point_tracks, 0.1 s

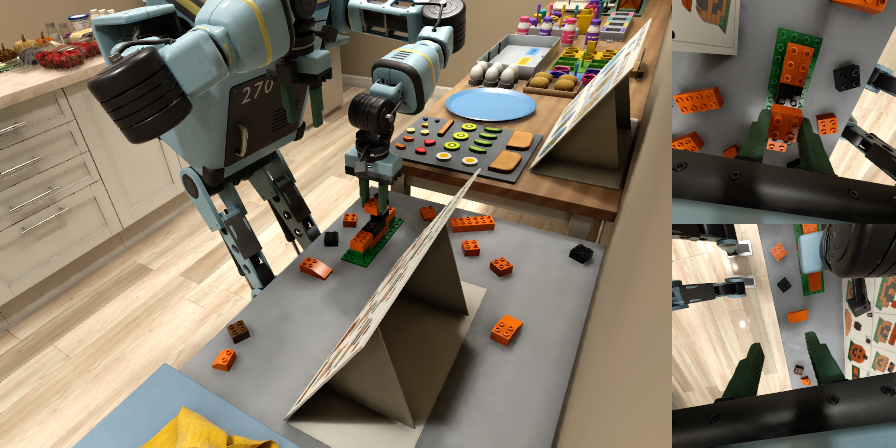R -59 -200 857, 8 81 58, 86 24 -45, 48. L 83 -44 996, 7 81 59, -84 -27 47, 31. Base. Camera 652, -8 -81 -58
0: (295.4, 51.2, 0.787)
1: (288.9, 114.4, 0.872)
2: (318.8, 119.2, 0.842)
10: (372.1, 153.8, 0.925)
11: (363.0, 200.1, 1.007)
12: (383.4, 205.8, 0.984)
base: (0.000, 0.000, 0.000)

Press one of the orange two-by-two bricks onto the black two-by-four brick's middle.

0: (295.4, 51.4, 0.787)
1: (288.9, 114.5, 0.872)
2: (318.8, 119.3, 0.842)
10: (370.4, 158.6, 0.931)
11: (367.4, 205.9, 1.007)
12: (375.9, 208.3, 0.997)
